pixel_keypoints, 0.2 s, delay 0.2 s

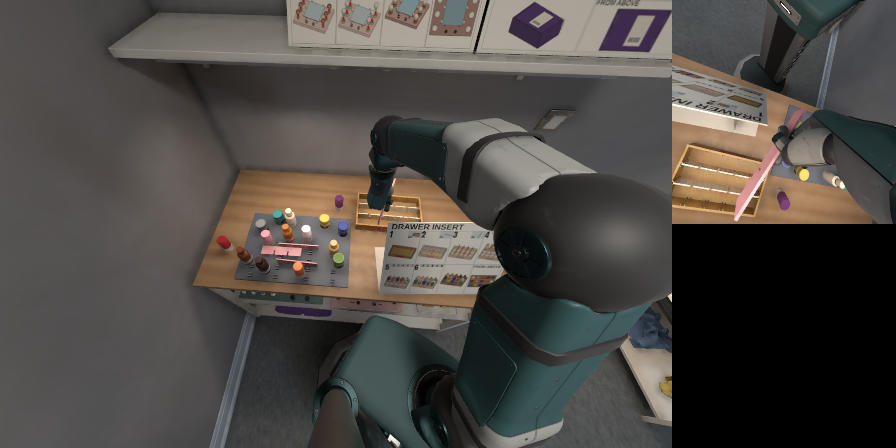R 141 -77 669, 30 -2 95, -39 91 14, 0, tips 40 73 97, 20 42 117, 6 40 64. Base. Head 35 58. Camera 850, 0 -53 -85

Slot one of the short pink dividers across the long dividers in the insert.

R540455539545457533542465533t497498502i500501500m500500500 B500500500
